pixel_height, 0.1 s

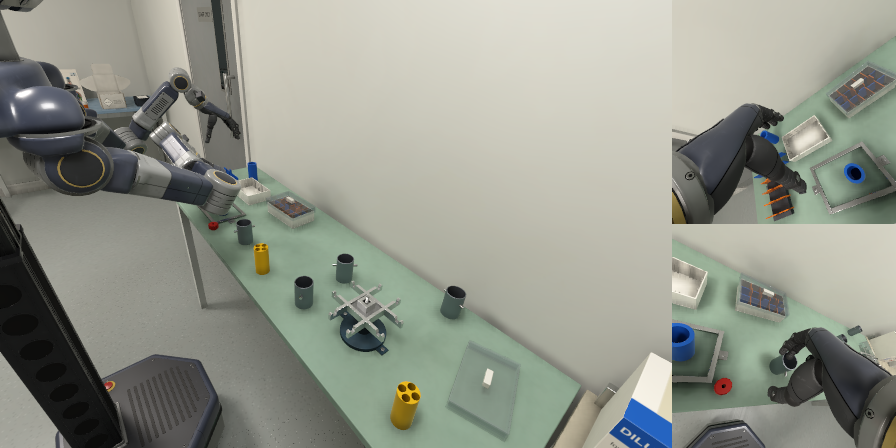R -380 492 983, 1 100 0, 97 -1 26, 54, tips 15 12 125, 23 81 125, 6 82 126, -10 41 66, -21 39 59. L -419 365 1222, 0 100 0, -78 0 -63, 96, tips 15 12 123, 21 -106 124, 4 -106 125, -13 -107 122, -28 -104 102. Base. Camera 657, 3 51 86, 100 -5 0

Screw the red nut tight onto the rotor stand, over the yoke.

R210194147499504501501t500500500i500500500m500500500r500500500l501500499 L222137292 B500500500
